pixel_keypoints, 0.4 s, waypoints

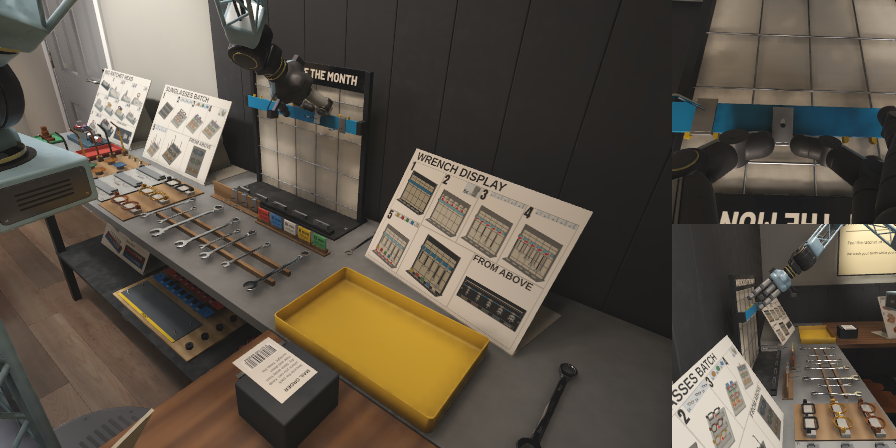R -52 -308 1119, 48 29 83, -76 -35 55, 14, tips 0 -22 158, 30 104 172, 0 16 159, -30 104 172. Camera 1437, 3 -88 -48

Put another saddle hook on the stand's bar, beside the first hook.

R454297502482335506477333498t500503499i500496502m500494497r500496502
